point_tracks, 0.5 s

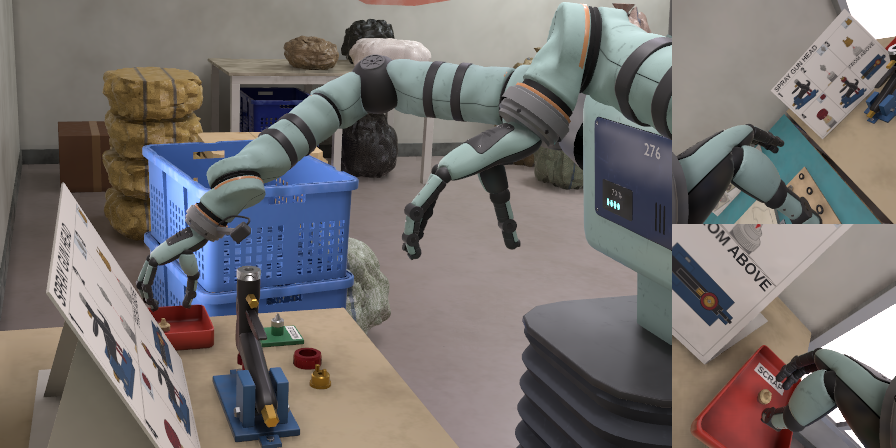R -246 115 1376, -4 96 27, -98 2 -21, 34, tips 12 16 105, 21 63 105, 6 62 105. L 116 16 849, -4 96 27, 96 -4 27, 81, tips 13 10 103, 18 -89 104, 3 -90 105. Base. Camera 1350, 4 -96 -27
0: (168.9, 223.0, 1.344)
1: (187.9, 299.9, 1.382)
2: (151.1, 301.2, 1.371)
3: (0.012, 0.016, 0.105)
4: (0.021, 0.063, 0.105)
5: (0.006, 0.062, 0.105)
10: (471.8, 110.2, 0.816)
11: (511.5, 238.0, 0.862)
12: (410.2, 242.9, 0.835)
13: (0.013, 0.010, 0.103)
14: (0.018, -0.089, 0.104)
15: (0.003, -0.090, 0.105)
base: (0.000, 0.000, 0.000)

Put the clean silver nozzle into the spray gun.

0: (234.0, 217.3, 1.350)
1: (250.8, 292.5, 1.394)
2: (216.0, 296.7, 1.372)
10: (472.1, 110.0, 0.817)
11: (511.6, 237.7, 0.863)
12: (410.4, 242.5, 0.835)
